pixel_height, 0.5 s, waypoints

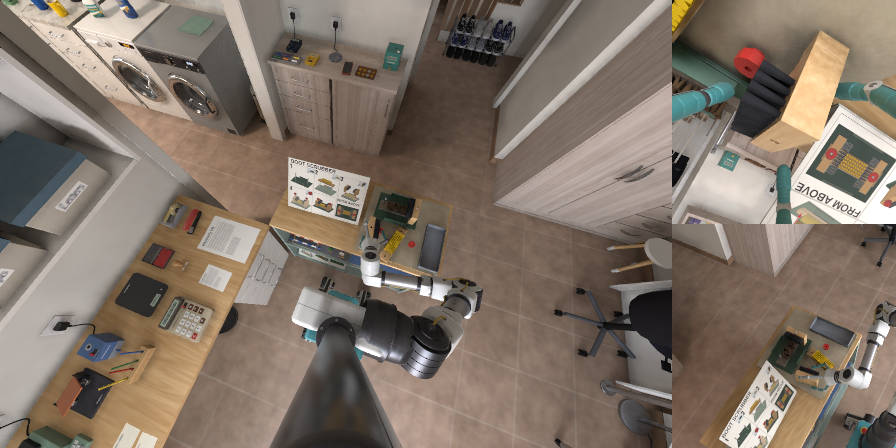R 179 1106 396, 15 67 73, -98 0 20, 103, tips 0 -58 199, 50 29 199, -50 29 199. Base. Camera 1186, 0 93 36, 100 0 0

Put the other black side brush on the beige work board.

R373229162503512511501t500500500i501500500m499500500 B500500500
